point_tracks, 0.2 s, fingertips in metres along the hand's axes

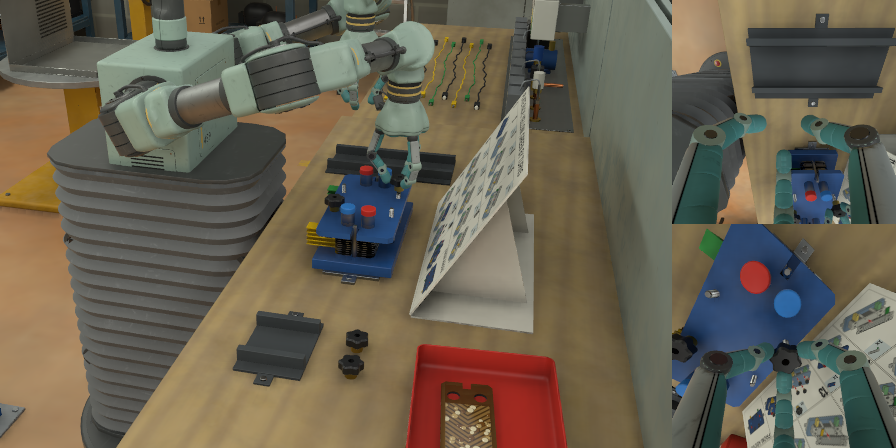R 116 -87 1421, -2 89 46, 100 5 -7, 29, tips 0 -21 146, 21 12 146, -20 12 146. L 48 -267 1652, -1 89 45, 96 -12 27, 43, tips 0 29 147, 26 -15 146, -25 -15 146. Base. Camera 692, 1 -89 -46
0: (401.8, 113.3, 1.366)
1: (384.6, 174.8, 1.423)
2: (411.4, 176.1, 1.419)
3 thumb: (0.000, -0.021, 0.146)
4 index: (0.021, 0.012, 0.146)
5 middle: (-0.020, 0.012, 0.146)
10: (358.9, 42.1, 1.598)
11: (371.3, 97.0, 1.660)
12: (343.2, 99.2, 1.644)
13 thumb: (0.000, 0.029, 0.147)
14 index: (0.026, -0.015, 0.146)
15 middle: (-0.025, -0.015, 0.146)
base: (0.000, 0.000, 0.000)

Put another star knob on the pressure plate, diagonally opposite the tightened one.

0: (401.3, 117.6, 1.370)
1: (388.5, 179.0, 1.426)
2: (406.9, 179.9, 1.424)
3 thumb: (0.000, -0.012, 0.142)
4 index: (0.009, 0.005, 0.141)
5 middle: (-0.009, 0.005, 0.141)
10: (358.9, 42.1, 1.598)
11: (371.3, 96.9, 1.660)
12: (343.1, 99.2, 1.644)
13 thumb: (0.000, 0.030, 0.147)
15 middle: (-0.026, -0.015, 0.146)
